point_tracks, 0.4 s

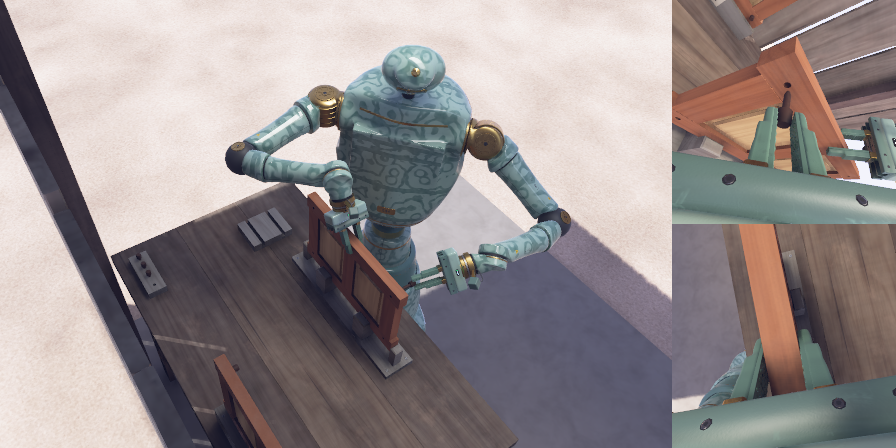R 51 63 1623, 24 89 39, -83 40 -40, 28. L 215 155 1553, -95 32 6, -32 -92 -24, 15. Base. Camera 2388, 4 -66 -75
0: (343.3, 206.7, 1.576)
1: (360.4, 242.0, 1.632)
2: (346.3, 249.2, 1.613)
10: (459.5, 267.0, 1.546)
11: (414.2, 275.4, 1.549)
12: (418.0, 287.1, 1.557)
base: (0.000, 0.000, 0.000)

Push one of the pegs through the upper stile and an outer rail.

0: (345.6, 211.4, 1.577)
1: (361.0, 247.4, 1.632)
2: (350.1, 253.0, 1.617)
10: (459.4, 266.9, 1.546)
11: (415.0, 277.8, 1.550)
12: (417.2, 284.5, 1.555)
base: (0.000, 0.000, -0.001)
